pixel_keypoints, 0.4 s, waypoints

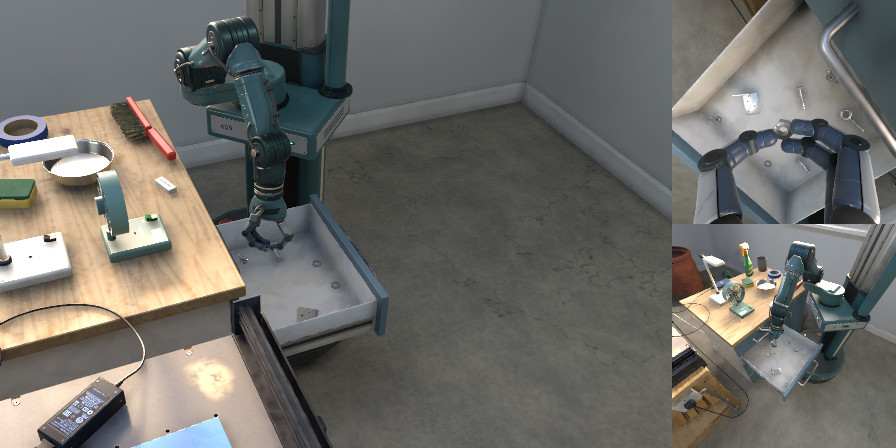R -148 53 1601, -7 90 44, -97 -16 18, 6, tips 0 -13 108, 10 12 110, -10 3 108. Camera 1227, 5 -78 -62

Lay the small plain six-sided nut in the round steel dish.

R425390510422470507415466509t500505498i500493497m500499500
